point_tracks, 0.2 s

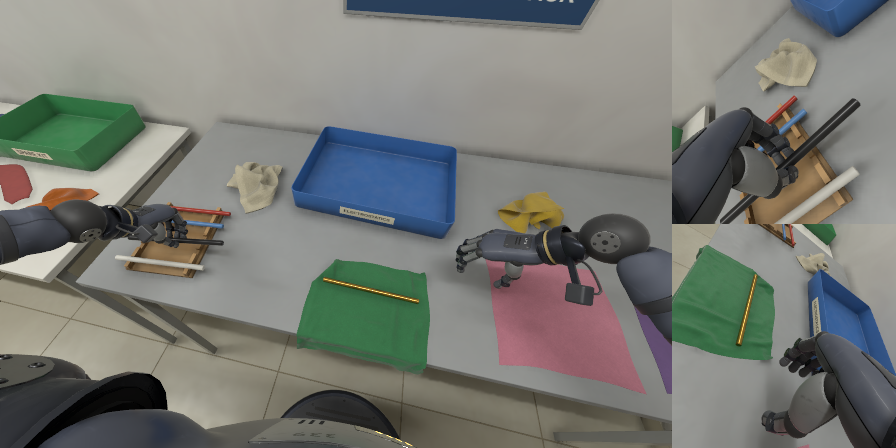R 306 107 575, 0 62 79, -84 -42 33, 60, tips 15 9 124, 21 84 125, 4 84 125, -13 84 121, -28 87 109. L -392 37 671, 0 61 79, -25 77 -59, 8, tips 16 -35 124, 21 -59 125, 4 -56 125, -13 -53 122, -28 -54 110. Base. Head 10 52. Camera 642, 0 -61 -79
0: (507.6, 241.8, 0.481)
1: (498.9, 282.9, 0.562)
2: (460.6, 264.7, 0.589)
3: (0.015, 0.009, 0.124)
4: (0.021, 0.084, 0.125)
5: (0.004, 0.084, 0.125)
6: (-0.013, 0.084, 0.121)
7: (-0.028, 0.087, 0.109)
10: (150.1, 205.9, 0.576)
11: (173.1, 242.5, 0.663)
12: (179.8, 233.5, 0.679)
13: (0.016, -0.035, 0.124)
14: (0.021, -0.059, 0.125)
15: (0.004, -0.056, 0.125)
16: (-0.013, -0.053, 0.122)
17: (-0.028, -0.054, 0.110)
base: (0.000, 0.000, 0.000)
head: (0.175, 0.909)

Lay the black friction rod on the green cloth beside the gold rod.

0: (507.3, 241.6, 0.481)
1: (498.8, 282.8, 0.562)
2: (460.4, 264.5, 0.589)
6: (-0.013, 0.085, 0.121)
10: (166.7, 211.0, 0.565)
11: (189.9, 244.7, 0.657)
12: (194.3, 237.9, 0.668)
13: (0.017, -0.052, 0.118)
14: (0.020, -0.049, 0.122)
15: (0.004, -0.053, 0.123)
16: (-0.012, -0.050, 0.120)
17: (-0.028, -0.054, 0.109)
head: (0.177, 0.909)
